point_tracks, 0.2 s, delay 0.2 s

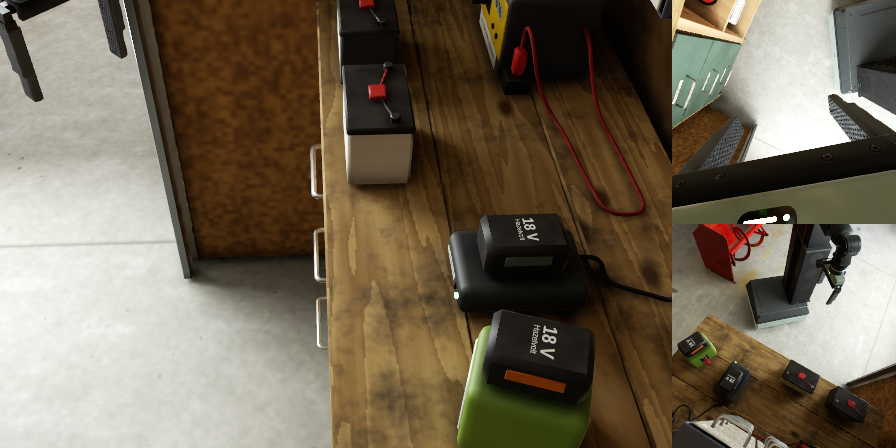R -315 -190 959, 0 70 72, -68 53 -51, 110. Camera 784, 0 -70 -72
0: (48.9, -25.7, 0.873)
1: (119.1, 43.4, 0.992)
2: (27.9, 89.4, 0.926)

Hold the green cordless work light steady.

0: (86.3, -16.9, 0.857)
1: (162.9, 47.5, 0.973)
2: (77.2, 103.1, 0.913)
